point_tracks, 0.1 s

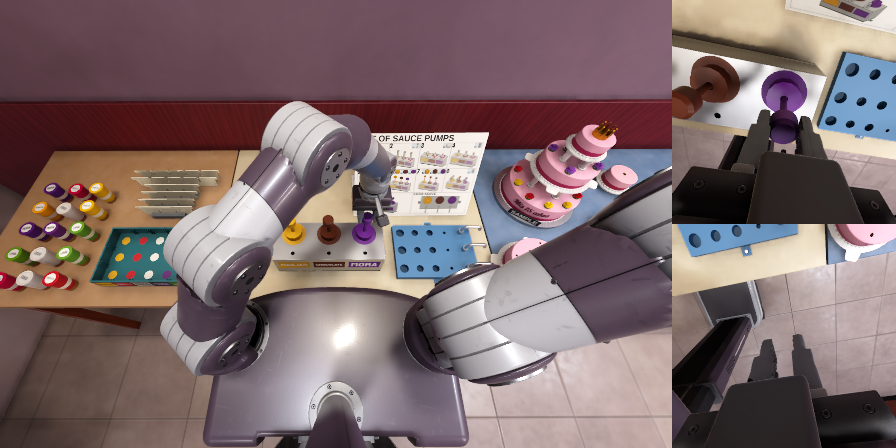R 413 148 563, 0 47 88, 100 -1 0, 21. L 89 -20 768, 0 48 88, 100 -1 0, 31. Base. Head 0 62. Camera 884, 0 -47 -88
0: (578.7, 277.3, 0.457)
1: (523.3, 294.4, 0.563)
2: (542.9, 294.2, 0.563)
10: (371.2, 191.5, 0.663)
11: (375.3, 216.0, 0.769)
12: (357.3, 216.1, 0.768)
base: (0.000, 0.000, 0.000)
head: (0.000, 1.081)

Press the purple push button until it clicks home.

0: (578.6, 277.3, 0.457)
1: (523.3, 294.4, 0.563)
2: (542.9, 294.2, 0.563)
10: (370.9, 193.2, 0.669)
11: (373.2, 217.2, 0.774)
12: (358.9, 217.4, 0.774)
